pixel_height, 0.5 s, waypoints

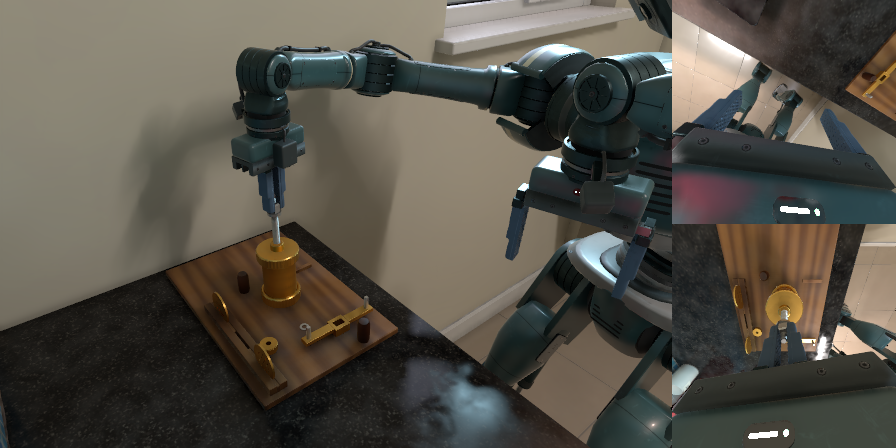R -105 376 678, -1 100 0, 64 1 77, 10. L 267 338 451, 0 100 0, -79 0 61, 110. Base. Camera 586, 0 52 85, 100 1 0

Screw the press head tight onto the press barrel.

R273204205499605500490 L563265248 B500500500
